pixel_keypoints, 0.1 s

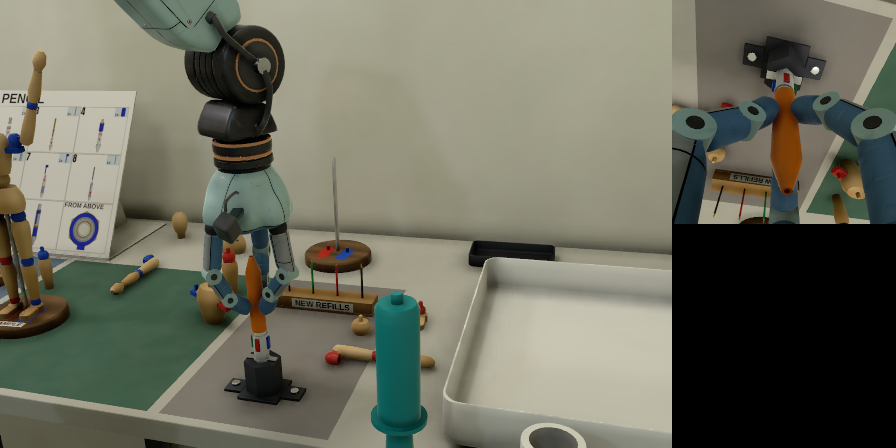R -86 81 765, 5 94 34, -82 -16 55, 10, tips 0 -12 146, 12 7 145, -11 7 145. Base. Camera 1202, -4 -94 -33

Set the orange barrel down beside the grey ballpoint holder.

R411453501431609510408610492t500520488i477485483m524486482 B500500500
